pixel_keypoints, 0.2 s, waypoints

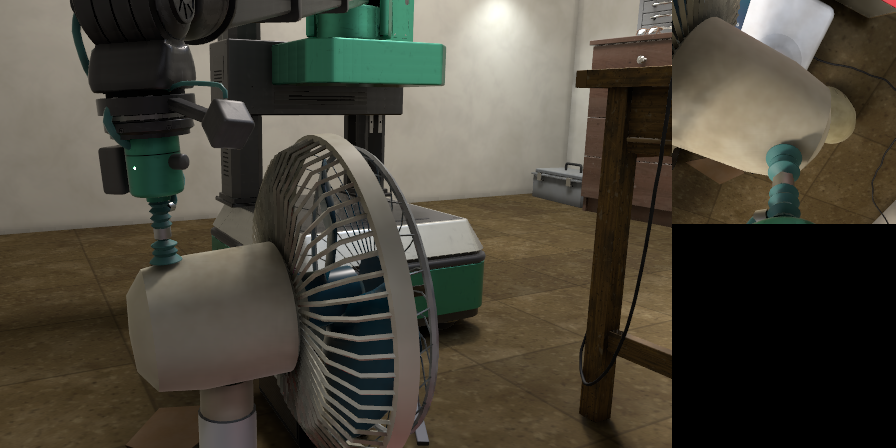R -132 29 482, 6 97 22, -45 22 -86, 0. Camera 500, 1 -98 -19

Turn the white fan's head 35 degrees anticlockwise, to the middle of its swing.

R312322501355541535303572464
